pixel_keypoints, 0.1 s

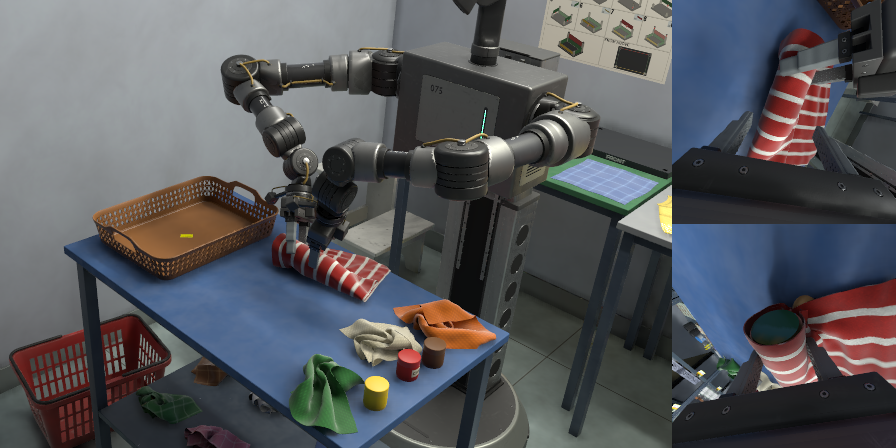R -93 63 1799, -3 99 -15, 34 15 93, 59. L -30 56 1728, -13 60 79, 44 -68 59, 84. Base. Camera 947, 7 -88 -47

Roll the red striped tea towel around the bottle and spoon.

R462464499455535501465541496 L493487500497512500476559500 B500500500
